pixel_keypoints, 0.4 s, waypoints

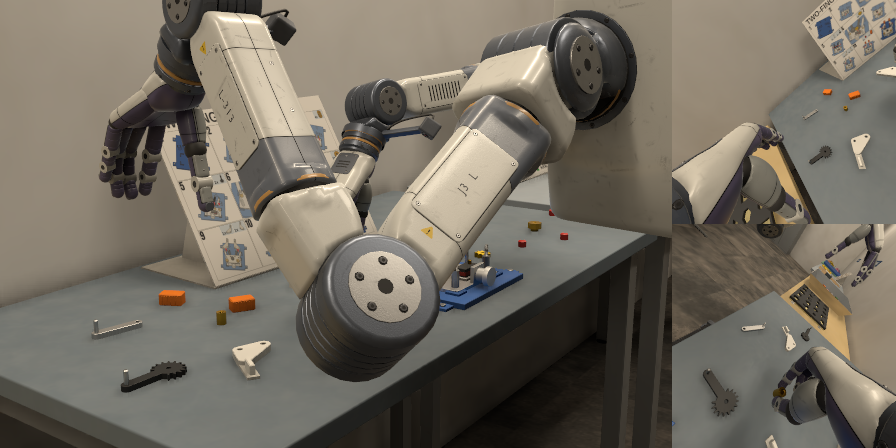R 16 36 1263, 1 97 24, -55 21 -81, 3, tips 15 33 125, 16 59 125, 6 44 71, -9 40 63, -21 39 56. L -175 -33 936, 2 97 24, 72 16 -68, 96, tips 15 12 123, 21 -106 124, 4 -106 125, -13 -107 122, -28 -104 102. Base. Camera 1233, -2 -97 -24

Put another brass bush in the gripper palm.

R565400552569515548561519553t501504499i501497500m500500499r499501499l500500500 L328282500369463500305442500 B500500500
